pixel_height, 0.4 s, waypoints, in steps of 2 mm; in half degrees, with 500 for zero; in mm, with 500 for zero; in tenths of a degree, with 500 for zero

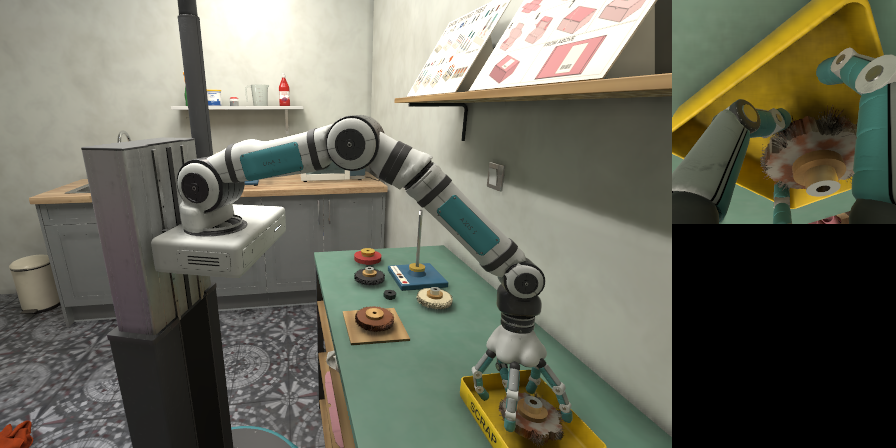R 358 556 606, 3 99 -12, 16 -13 -98, 113, tips 0 -4 143, 51 -16 147, 57 75 143, -59 76 142, -51 -17 146. Base. Camera 1413, 0 30 95, 100 0 0

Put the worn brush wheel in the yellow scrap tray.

R511400420500500500485t500505497i500500501m492496503r509495503l500500500 B500500500
